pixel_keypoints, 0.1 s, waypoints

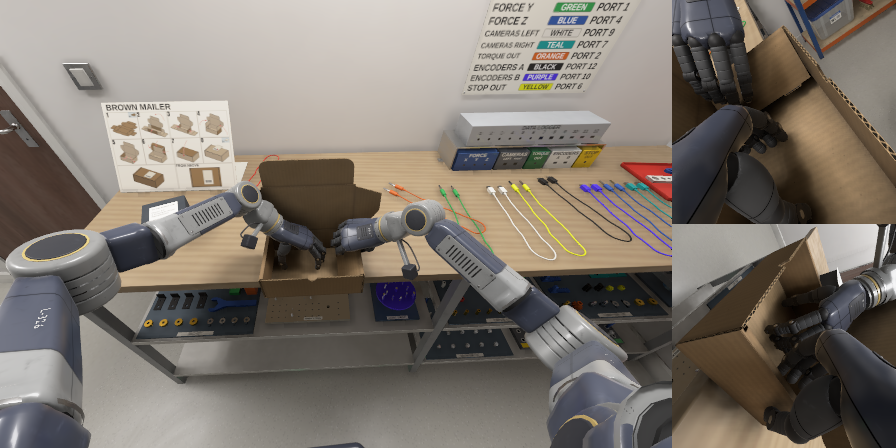R 43 68 704, -8 31 95, -100 2 -10, 36, tips 15 22 124, 21 74 125, 4 73 125, -12 71 121, -28 73 110. L -92 110 712, 2 78 63, -100 5 -4, 73, tips 14 -2 124, 21 -89 125, 4 -90 124, -13 -90 122, -28 -92 108. Base. Head -5 44. Camera 1471, 0 -72 -69

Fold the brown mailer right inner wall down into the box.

R521525511522538509509538514t501509498i500495499m500497499r500497500l500497500 L460515512449565510480563510t501497501i500500500m500500501r500500500l500500500 B500500500
